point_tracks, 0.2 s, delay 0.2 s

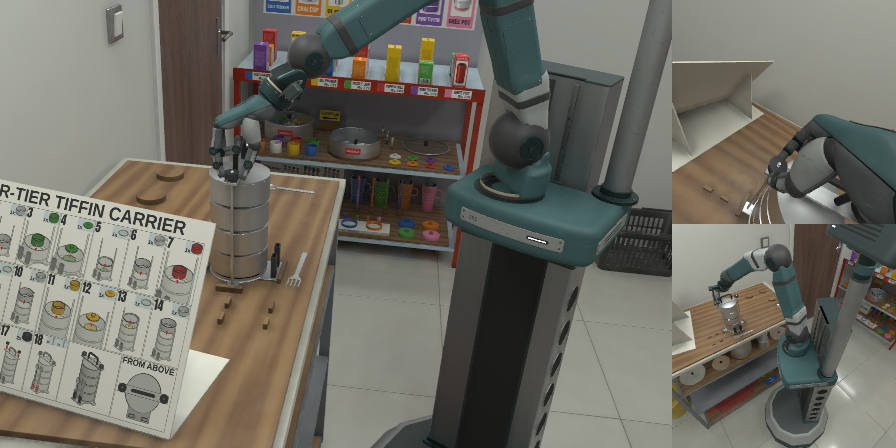R -179 -92 1223, -11 98 16, -99 -12 9, 10, tips 14 29 124, 15 65 126, 6 44 64. Base. Camera 1620, 6 -89 -45
0: (237.1, 99.9, 1.203)
1: (239.8, 170.9, 1.221)
2: (222.8, 168.9, 1.224)
3: (0.014, 0.029, 0.124)
4: (0.015, 0.065, 0.126)
5: (0.006, 0.044, 0.064)
base: (0.000, 0.000, 0.000)

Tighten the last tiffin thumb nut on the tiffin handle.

0: (239.6, 99.9, 1.211)
1: (241.7, 170.9, 1.221)
2: (221.2, 168.0, 1.227)
3: (0.014, 0.023, 0.124)
4: (0.015, 0.070, 0.126)
5: (0.006, 0.044, 0.066)
